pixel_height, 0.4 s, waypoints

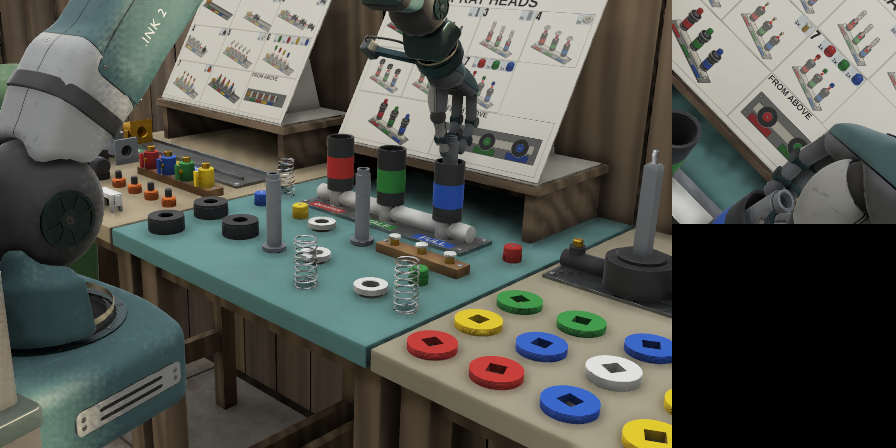R 172 264 1168, 2 100 3, 66 -3 75, 12, tips 15 32 124, 24 59 126, 6 59 125. Base. Camera 413, 0 32 95, 100 -1 0

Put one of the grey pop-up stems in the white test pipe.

R451143149500500500507t500495500i500504500m500504500 B500500500
